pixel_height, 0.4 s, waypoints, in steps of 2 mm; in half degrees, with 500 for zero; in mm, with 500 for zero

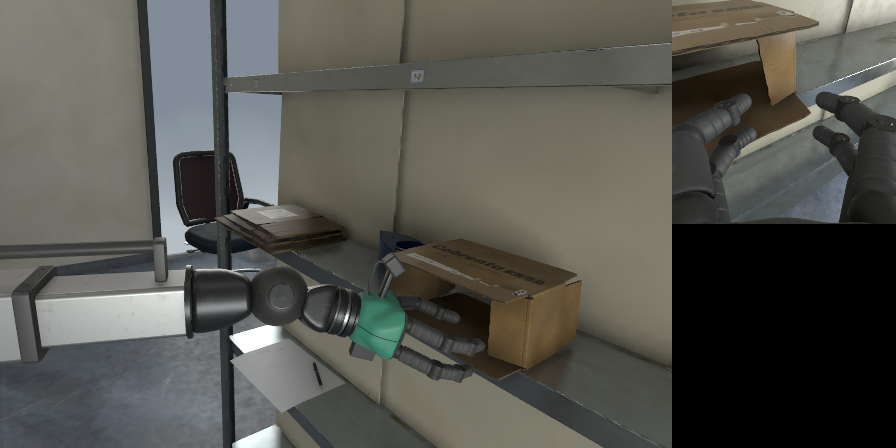R 171 292 527, 95 29 13, 14 0 -99, 58, tips 18 -37 147, 18 37 146, -18 37 146, -18 -37 146. Camera 1242, 1 25 97, 100 -4 0

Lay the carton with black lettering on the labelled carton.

R497338475499500503492t500504499i500495500m500495500r500505500
